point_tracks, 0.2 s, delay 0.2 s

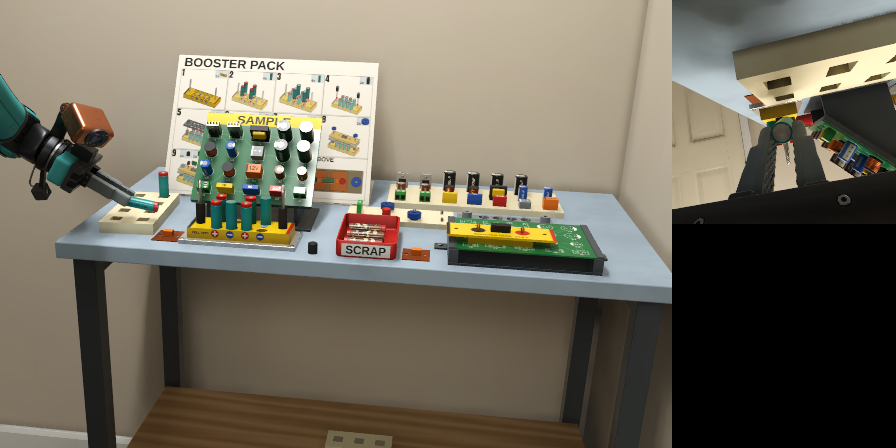R -368 -48 1369, 85 51 14, 4 -31 95, 17. Camera 1312, 3 -95 -32
0: (62.0, 159.1, 1.353)
1: (120.5, 198.3, 1.352)
2: (126.7, 192.4, 1.386)

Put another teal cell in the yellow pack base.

0: (94.7, 136.1, 1.274)
1: (143.2, 194.1, 1.295)
2: (145.9, 190.7, 1.314)
